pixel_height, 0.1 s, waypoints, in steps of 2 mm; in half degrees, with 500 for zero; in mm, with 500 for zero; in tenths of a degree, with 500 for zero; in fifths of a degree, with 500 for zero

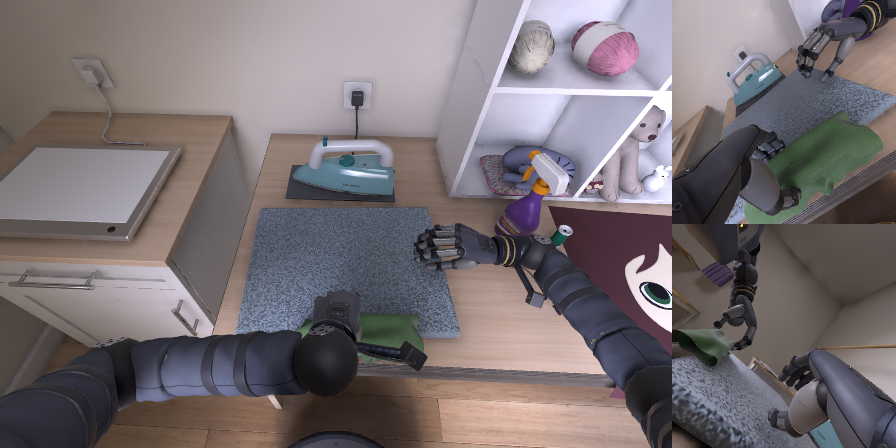R 187 561 367, -82 56 9, -57 -82 -8, 40, tips 15 19 124, 21 74 125, 4 74 125, -13 75 122, -27 77 110. L 24 566 223, 6 100 3, -8 4 -100, 46, tips 16 -16 124, 21 -77 126, 4 -76 125, -13 -75 122, -28 -73 109. Base. Head 0 50. Camera 1368, 0 77 64, 100 0 0

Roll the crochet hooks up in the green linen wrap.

R425260403500501499501t500500501i500500500m500500500r500501500l500500500 L348321400502500500485t500488498i500506499m500502500r500503500l500500500 B500500500 E500499
